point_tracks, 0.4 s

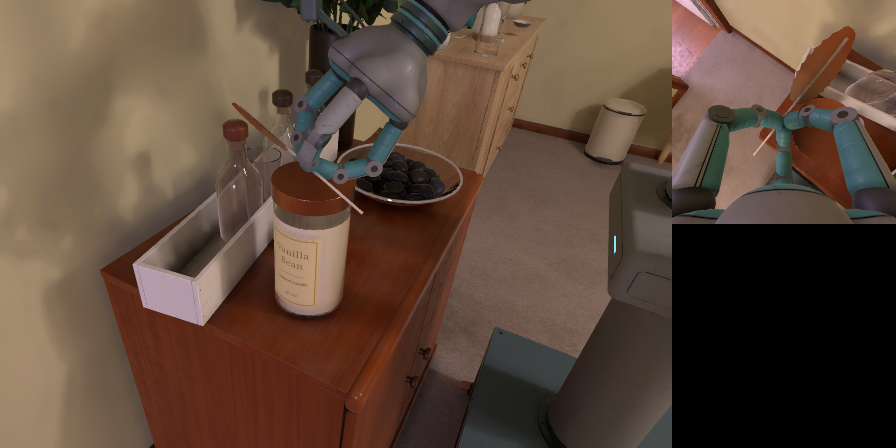R -34 -66 530, -62 72 30, 24 -19 95, 1, tips 0 -12 161, 8 6 162, -8 5 162. Camera 522, 6 -82 -56
0: (371.8, 84.9, 0.494)
1: (303.6, 167.9, 0.520)
2: (309.0, 166.7, 0.540)
3: (0.000, -0.012, 0.161)
4: (0.008, 0.006, 0.162)
5: (-0.008, 0.005, 0.162)

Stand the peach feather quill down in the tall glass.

0: (380.1, 58.7, 0.554)
1: (300.0, 113.3, 0.571)
2: (303.8, 114.8, 0.591)
3: (0.000, -0.008, 0.159)
4: (0.004, 0.002, 0.158)
5: (-0.004, 0.002, 0.158)
